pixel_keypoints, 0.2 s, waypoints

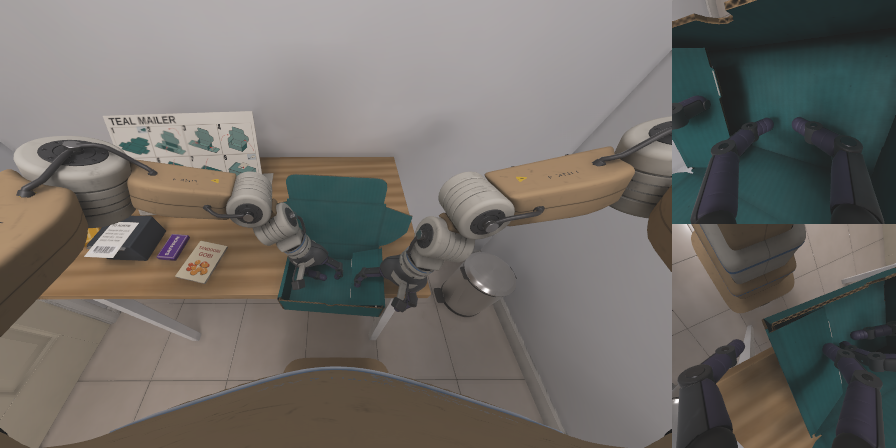R 101 168 531, -30 61 74, -86 -50 7, 92, tips 0 -55 146, 0 54 147. L -18 139 594, 41 59 70, -91 20 37, 21, tips 0 17 144, 0 -20 147. Base. Head 0 52. Camera 1435, 0 -62 -79

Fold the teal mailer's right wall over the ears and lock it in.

R568570502561622501522587502t500500501i500497500 L469547516479582522502577506t500529505i500500500 B500500500
